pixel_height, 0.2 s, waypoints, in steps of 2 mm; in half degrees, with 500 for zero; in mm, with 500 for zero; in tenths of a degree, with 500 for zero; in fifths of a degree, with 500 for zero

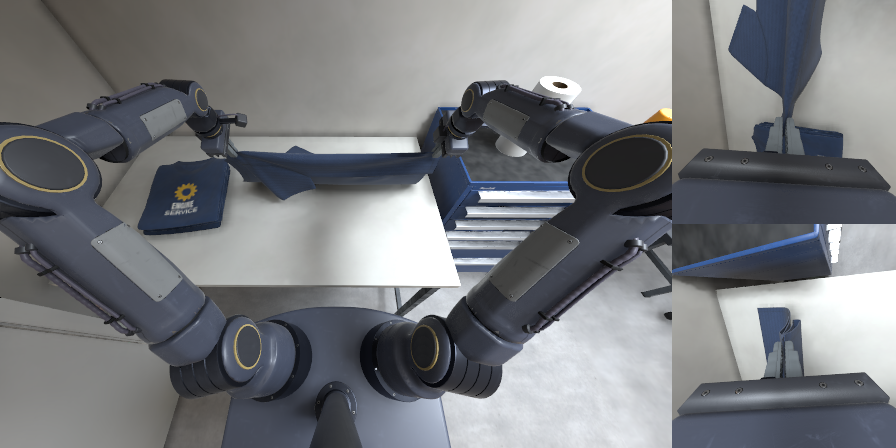R 309 461 557, -1 92 38, 0 38 -92, 4. L -317 460 557, 0 92 38, -1 38 -92, 4. Base. Head 0 57. Camera 1536, 0 84 54, 100 0 0

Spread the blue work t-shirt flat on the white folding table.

R434165522498500500497 L233165523498500500496 B500500500
